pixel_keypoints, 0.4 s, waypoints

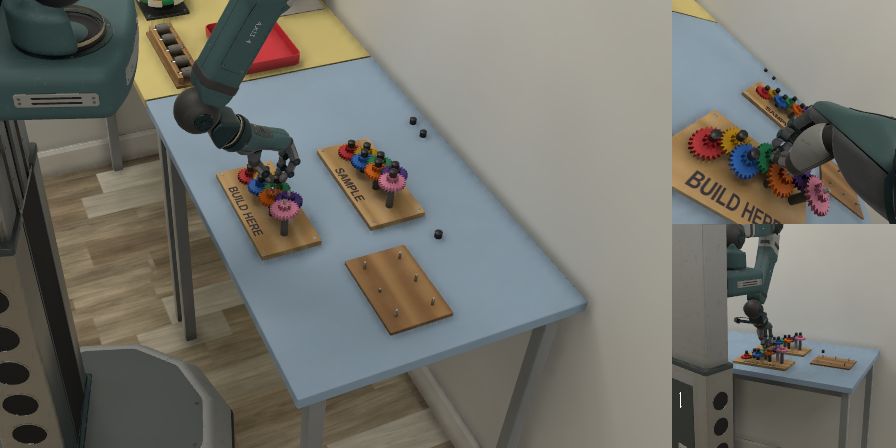R -112 -90 1606, 8 69 72, 92 -34 22, 5, tips 16 37 123, 24 57 126, 6 58 125. Base. Camera 1096, 6 -74 -67

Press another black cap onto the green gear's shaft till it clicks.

R430358505433435505444430504t501518492i498489496m500490495
